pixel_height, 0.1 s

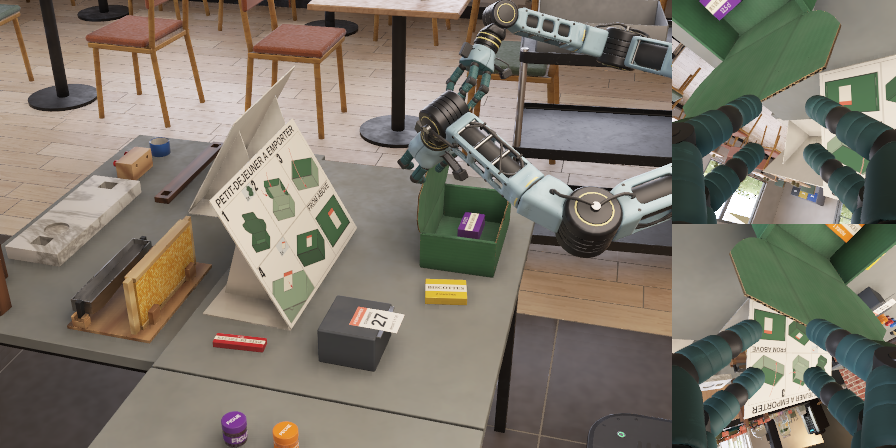R 270 745 1912, -45 74 -50, 40 -33 -86, 27, tips 19 -21 131, 19 22 131, -19 22 131, -19 -22 131. L 158 746 1567, -7 75 66, -82 33 -46, 26, tips 19 21 131, 19 -22 131, -19 -22 131, -19 22 131. Base. Camera 1018, -1 49 87, 100 2 0

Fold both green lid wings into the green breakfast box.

R457102266536460517501t500499499m500500499r500500500 L422167266482540535501t500500500m500500500r500500500 B500500500
